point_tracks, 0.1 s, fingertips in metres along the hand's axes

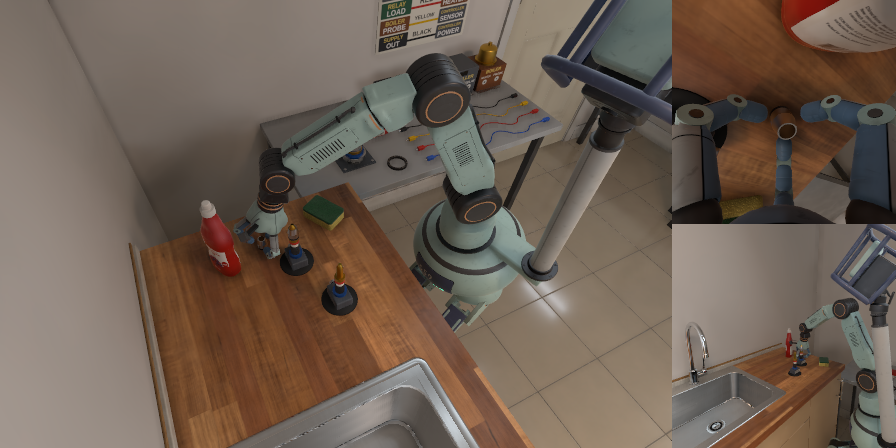R -187 49 1039, -26 63 73, -50 -74 46, 38, tips 0 -27 132, 24 13 132, -24 14 133. Base. Camera 834, 0 -65 -76
0: (267.2, 211.6, 0.950)
1: (265.7, 251.5, 1.025)
2: (256.0, 234.0, 1.052)
3 thumb: (0.000, -0.027, 0.132)
4 index: (0.024, 0.013, 0.132)
5 middle: (-0.024, 0.014, 0.133)
base: (0.000, 0.000, 0.000)

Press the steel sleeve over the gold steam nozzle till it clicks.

0: (267.4, 211.9, 0.951)
1: (265.7, 251.8, 1.026)
2: (256.1, 234.2, 1.053)
4 index: (0.024, 0.013, 0.133)
5 middle: (-0.024, 0.013, 0.133)
